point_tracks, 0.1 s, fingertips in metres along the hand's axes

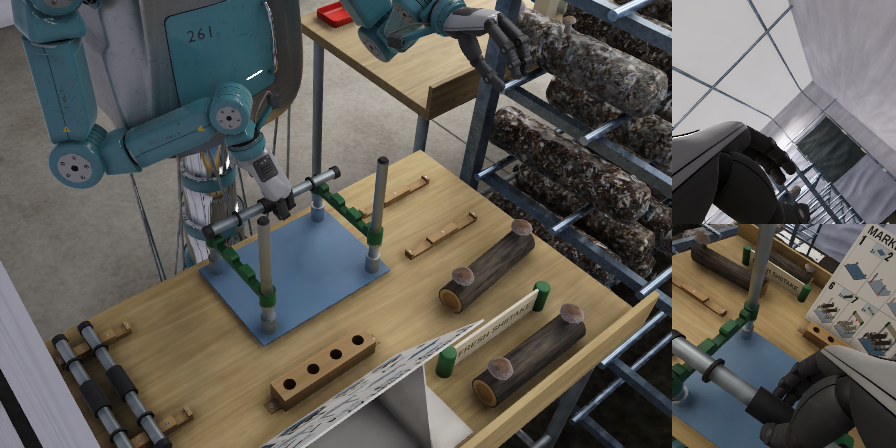R -116 -45 1323, -8 38 92, 58 77 -27, 25, tips 16 27 124, 23 67 125, 7 67 125. L 262 -225 1069, 49 87 -4, -38 25 89, 33, tips 15 -23 124, 24 -71 126, 7 -70 125. Base. Camera 1066, 3 -71 -70
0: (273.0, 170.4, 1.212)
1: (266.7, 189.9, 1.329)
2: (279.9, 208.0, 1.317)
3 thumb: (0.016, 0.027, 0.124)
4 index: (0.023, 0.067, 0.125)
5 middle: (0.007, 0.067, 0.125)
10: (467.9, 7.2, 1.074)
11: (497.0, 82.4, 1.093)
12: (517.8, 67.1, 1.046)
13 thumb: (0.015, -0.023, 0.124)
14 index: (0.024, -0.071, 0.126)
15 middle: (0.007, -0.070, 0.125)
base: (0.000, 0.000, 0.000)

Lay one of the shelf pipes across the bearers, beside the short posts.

0: (276.5, 175.0, 1.223)
1: (272.4, 196.9, 1.338)
2: (281.1, 208.9, 1.330)
3 thumb: (0.017, 0.042, 0.120)
4 index: (0.022, 0.061, 0.123)
5 middle: (0.006, 0.060, 0.123)
10: (467.6, 6.9, 1.074)
11: (496.7, 82.2, 1.093)
12: (517.5, 66.9, 1.046)
15 middle: (0.006, -0.070, 0.125)
